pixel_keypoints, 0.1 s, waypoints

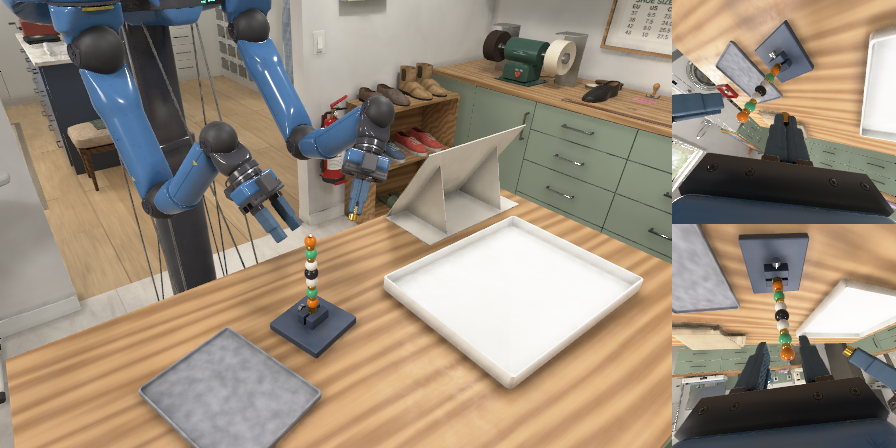R -101 11 919, 60 80 10, 49 -46 75, 42. L 42 -33 974, -23 96 -14, 96 25 15, 5. Base. Camera 730, 0 -85 -52

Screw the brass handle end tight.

R399430519425509519443489518 L520394461513478481506476472 B500499500
